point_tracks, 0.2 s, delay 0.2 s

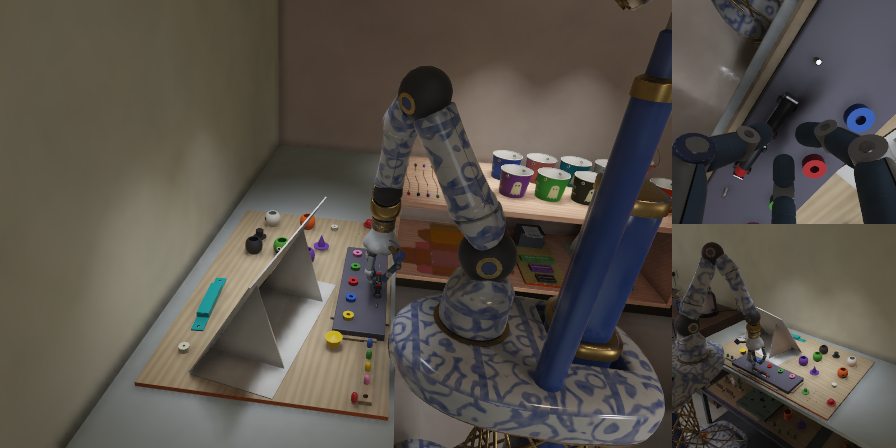R 109 140 1241, -6 88 47, -100 -9 4, 22, tips 0 -19 147, 16 10 147, -16 9 146. Base. Camera 787, 6 -88 -47
0: (380.7, 236.5, 1.185)
1: (383.8, 276.2, 1.240)
2: (368.2, 274.8, 1.242)
3: (0.000, -0.019, 0.147)
4: (0.016, 0.010, 0.147)
5: (-0.016, 0.009, 0.146)
base: (0.000, 0.000, 0.000)

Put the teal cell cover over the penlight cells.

0: (380.7, 236.6, 1.185)
1: (383.8, 276.2, 1.241)
2: (368.2, 274.8, 1.242)
3: (0.000, -0.020, 0.146)
5: (-0.016, 0.009, 0.147)
base: (-0.001, -0.042, -0.002)
